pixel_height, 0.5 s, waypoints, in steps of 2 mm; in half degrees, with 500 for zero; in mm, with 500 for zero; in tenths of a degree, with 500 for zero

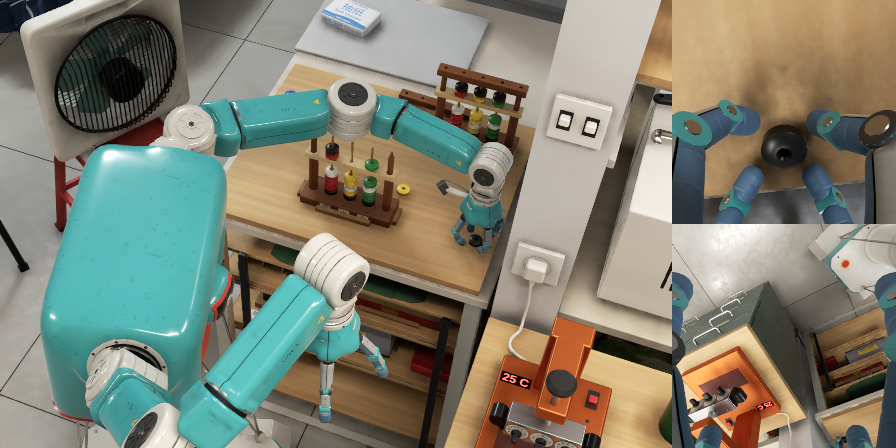R 19 1152 732, 0 100 0, 6 0 100, 126, tips 0 -73 123, 72 0 123, 0 72 123, -72 0 123. L 327 1569 1315, 0 100 0, -28 0 96, 42, tips 0 27 123, 28 0 123, 0 -28 123, -26 0 123. Base. Camera 2349, 2 76 65, 100 -3 0

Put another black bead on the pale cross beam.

R327366599 L475238388500500500483t500490500i491500500m500509500r511500500 B500500500
